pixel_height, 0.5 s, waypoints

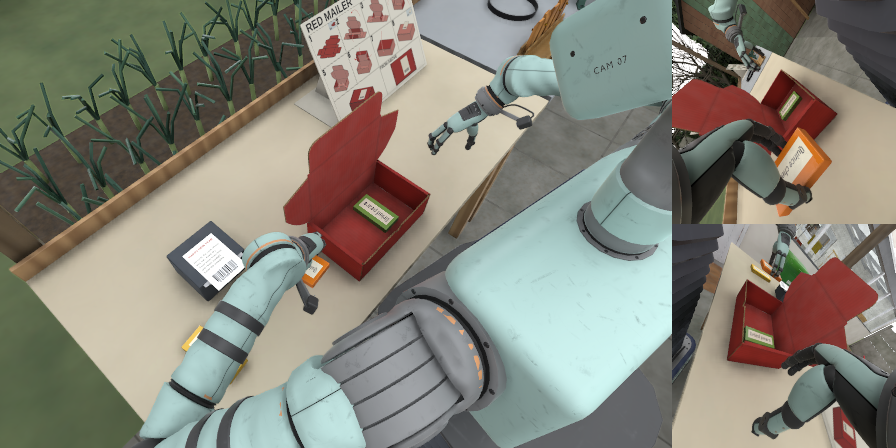R 283 687 654, -2 100 0, -99 -2 -17, 70, tips 13 -2 104, 18 81 106, 3 81 105. L -41 699 361, -18 98 12, -56 0 -83, 52, tips 13 -5 104, 18 -70 105, 3 -70 105. Base. Camera 829, 2 84 54, 100 -3 0

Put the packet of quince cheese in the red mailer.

R451146142500499500499t500500500i500500500m500500500 L347223130500510501485t499487500i500508499m500504499 B500500500
